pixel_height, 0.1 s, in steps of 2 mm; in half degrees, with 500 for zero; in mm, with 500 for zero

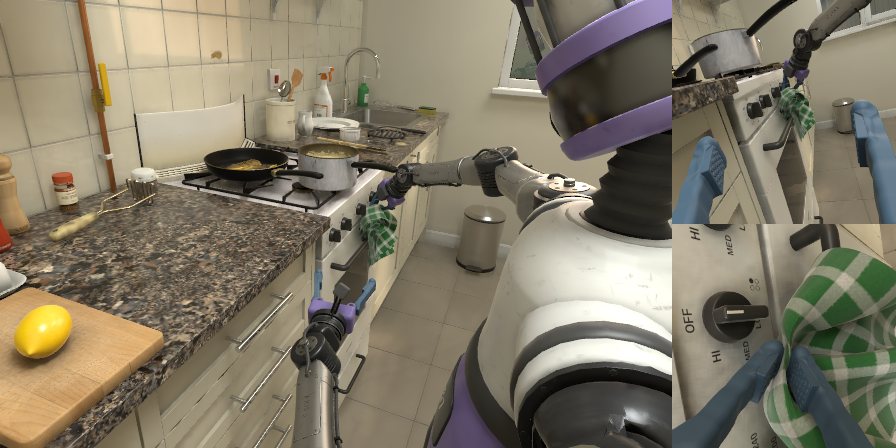R 154 517 1330, -39 73 56, 42 69 -59, 4. L 39 475 780, 24 -17 95, 97 0 -25, 100. Camera 1325, 2 40 92, 100 -4 0

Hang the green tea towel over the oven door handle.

R375209398501501500499 L343281425
